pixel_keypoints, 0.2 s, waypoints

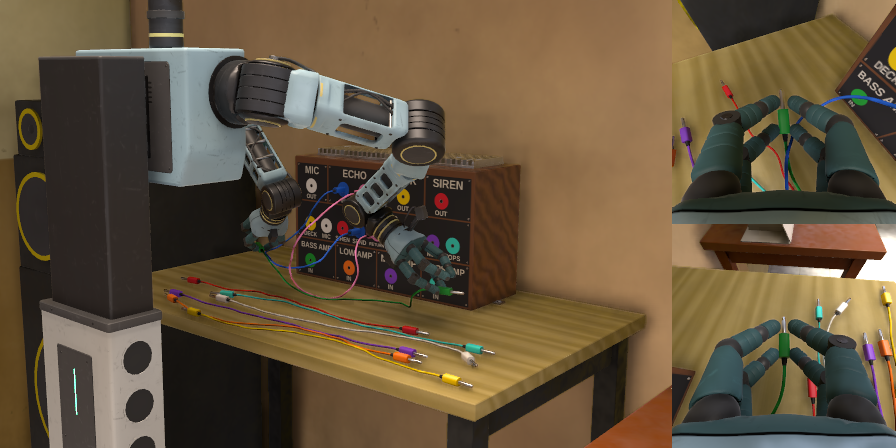R 206 109 1686, 68 65 -35, -57 15 -81, 7, tips 19 -11 131, 19 12 131, -19 13 132, -19 -13 132. L -177 36 2009, -28 43 86, 94 -6 34, 7, tips 19 11 131, 19 -12 131, -19 -12 132, -19 14 132. Base. Camera 511, 0 -98 -18

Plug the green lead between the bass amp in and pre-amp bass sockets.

R529504514577554535575560530t500500500i500500500m500493497r500507497 L429473505437507506428506510t500500500i500500500m500506497r500492497 B500500500
